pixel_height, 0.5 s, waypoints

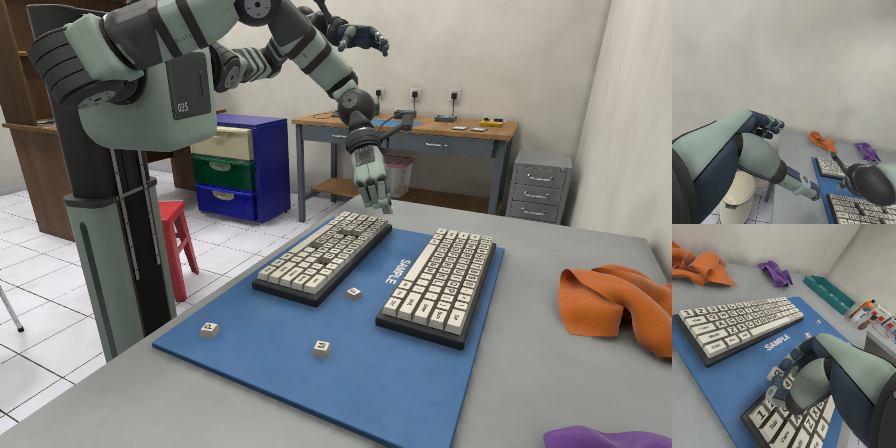R 92 244 670, 33 94 -5, -17 0 -99, 5, tips 15 25 91, 15 49 92, 6 37 60, -8 34 53. L 62 -32 1012, 1 42 -91, -99 10 3, 81, tips 13 10 103, 18 -89 104, 3 -89 105, -11 -90 102. Base. Camera 311, 0 37 93, 100 0 0

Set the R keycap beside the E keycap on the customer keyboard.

R355223052500533501498t500501499i500498499m500500500r500500500 L362045343500500500500 B500500500
